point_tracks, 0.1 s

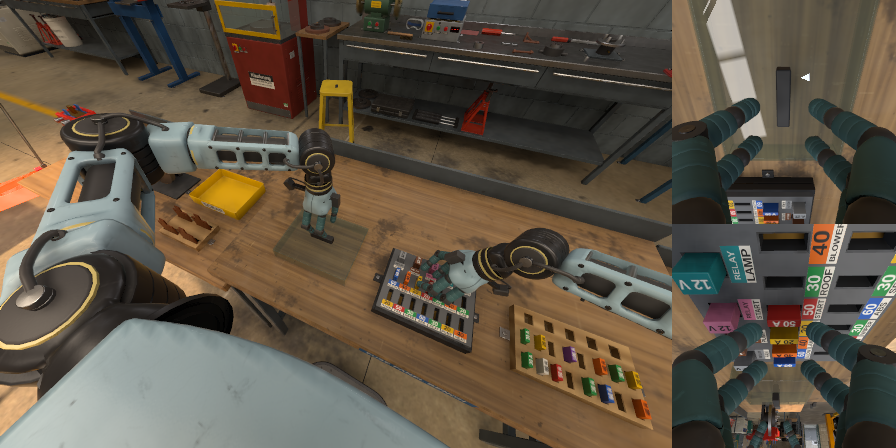R 224 132 534, -41 40 82, -42 72 -55, 34, tips 18 -25 131, 19 26 132, -19 23 131, -19 -23 131. L -36 -1 598, 0 61 79, 42 -72 55, 38, tips 19 27 131, 19 -27 131, -19 -27 131, -19 27 131. Base. Camera 586, 0 -61 -79
0: (475.4, 266.7, 0.436)
1: (430.8, 269.0, 0.549)
2: (426.7, 288.5, 0.519)
3: (0.018, -0.025, 0.131)
4: (0.019, 0.026, 0.132)
5: (-0.019, 0.023, 0.131)
6: (-0.019, -0.023, 0.131)
10: (318.5, 190.2, 0.502)
11: (326.1, 215.2, 0.614)
12: (316.3, 230.9, 0.582)
13: (0.019, 0.027, 0.131)
14: (0.019, -0.027, 0.131)
15: (-0.019, -0.027, 0.131)
16: (-0.019, 0.027, 0.131)
base: (0.000, 0.000, 0.000)

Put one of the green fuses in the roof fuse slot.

0: (507.8, 274.8, 0.410)
1: (453.9, 275.5, 0.523)
2: (451.0, 296.4, 0.493)
4: (0.019, 0.026, 0.131)
5: (-0.019, 0.025, 0.131)
6: (-0.019, -0.024, 0.131)
10: (318.5, 190.3, 0.502)
11: (326.0, 215.2, 0.613)
12: (316.2, 230.9, 0.582)
13: (0.019, 0.027, 0.130)
